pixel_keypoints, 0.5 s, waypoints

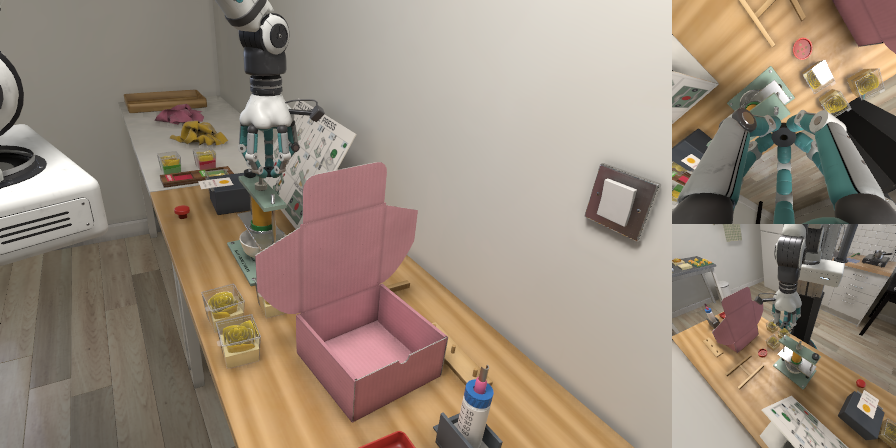R -134 -112 945, -3 89 45, -90 17 -39, 25, tips 0 -20 146, 18 -6 146, 12 17 146, -12 16 146, -19 -6 146. Base. Camera 606, 3 -89 -46

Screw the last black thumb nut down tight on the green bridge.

R433338522441423519428426523t500507497i490503495m494492495r506491495l510504495 B500500500
